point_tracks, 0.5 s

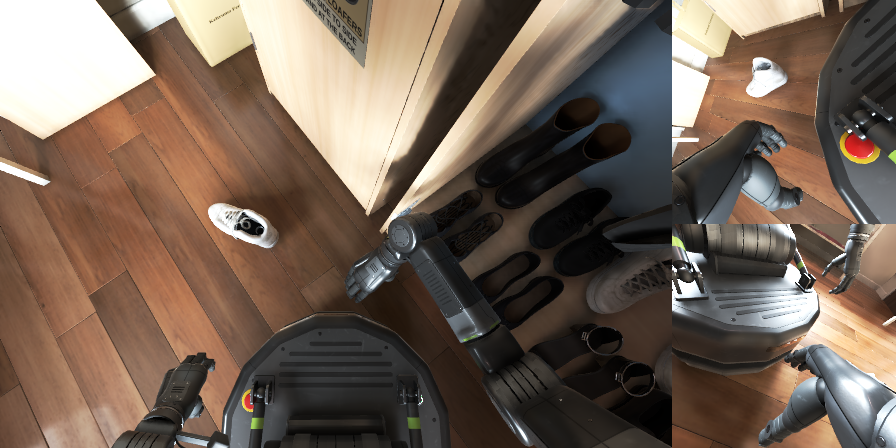R 99 150 724, 17 34 93, -83 55 -6, 96, tips 15 -12 123, 21 106 124, 4 106 125, -13 107 122, -27 103 103. L -288 357 634, -12 54 83, -1 84 -54, 63, tips 15 -8 124, 21 -86 125, 4 -86 125, -13 -86 122, -27 -88 110. Base. Head 0 46. Camera 869, 0 -23 -97
0: (372.6, 274.9, 0.613)
1: (394.0, 270.3, 0.727)
2: (355.6, 296.6, 0.720)
3: (0.015, -0.012, 0.123)
4: (0.021, 0.106, 0.124)
5: (0.004, 0.106, 0.125)
6: (-0.013, 0.107, 0.122)
7: (-0.027, 0.103, 0.103)
10: (186.0, 382.2, 0.534)
11: (198.0, 409.3, 0.612)
12: (207.7, 365.6, 0.657)
13: (0.015, -0.008, 0.124)
14: (0.021, -0.086, 0.125)
15: (0.004, -0.086, 0.125)
16: (-0.013, -0.086, 0.122)
17: (-0.027, -0.088, 0.110)
base: (0.000, 0.000, 0.000)
head: (-0.002, 0.804)

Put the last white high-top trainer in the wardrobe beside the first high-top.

0: (372.4, 275.0, 0.612)
1: (393.9, 270.4, 0.726)
2: (355.5, 296.7, 0.720)
7: (-0.028, 0.105, 0.102)
10: (185.8, 382.3, 0.534)
11: (197.8, 409.4, 0.612)
12: (207.6, 365.6, 0.657)
15: (0.004, -0.085, 0.125)
17: (-0.028, -0.090, 0.109)
base: (-0.033, 0.132, 0.136)
